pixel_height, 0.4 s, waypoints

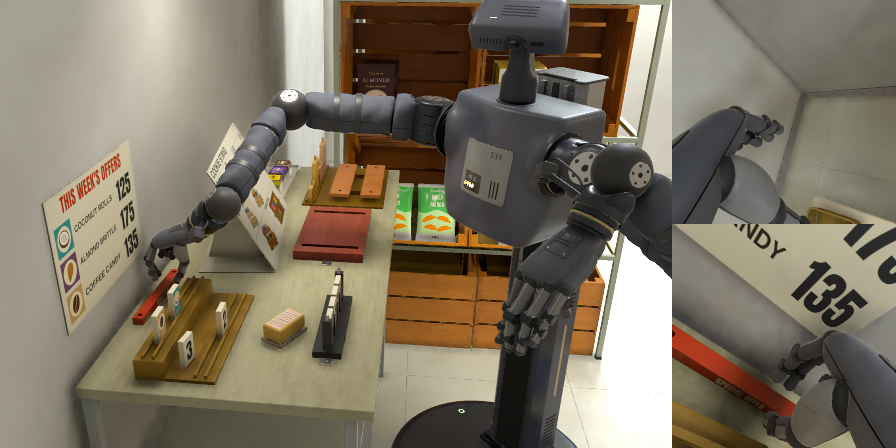R -372 711 1294, -17 98 4, -97 -18 15, 29, tips 15 25 125, 24 69 126, 6 69 126, -10 40 66, -22 40 59. L 262 485 749, 0 100 0, 83 0 55, 96, tips 15 12 123, 21 -106 124, 4 -106 125, -13 -107 122, -28 -104 102. Camera 752, 0 41 91, 100 0 0

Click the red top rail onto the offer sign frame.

R157283038499500503499t500500500i500500500m500500500r500500500l500500500 L536324267500500500500
